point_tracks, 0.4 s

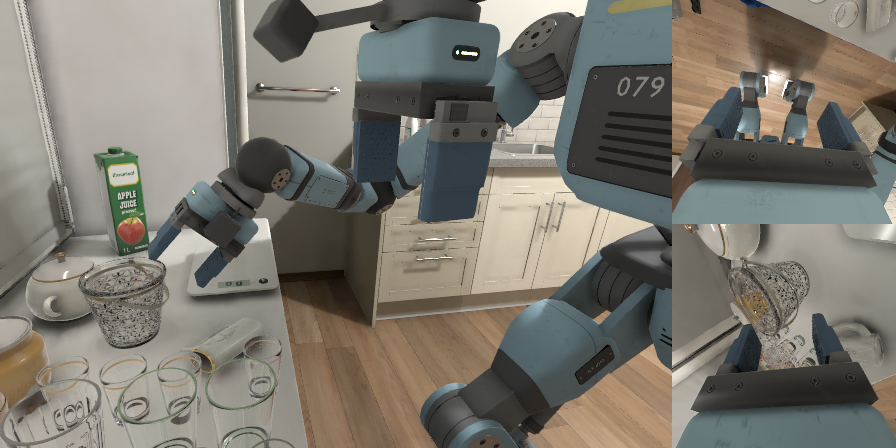R -211 51 517, -64 76 -4, 63 56 55, 64. L 53 -32 287, -4 94 34, -36 -34 87, 94. Camera 1078, 4 -94 -34
0: (237.9, 193.7, 0.522)
1: (153.1, 244.3, 0.494)
2: (205.4, 275.2, 0.540)
10: (424.8, 0.2, 0.246)
11: (371.8, 165.5, 0.336)
12: (452.4, 202.4, 0.237)

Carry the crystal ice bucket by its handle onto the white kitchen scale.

0: (221.1, 214.0, 0.515)
1: (135.0, 261.9, 0.499)
2: (188.6, 293.6, 0.539)
10: (424.5, 0.4, 0.246)
11: (371.6, 165.6, 0.336)
12: (452.1, 202.6, 0.237)
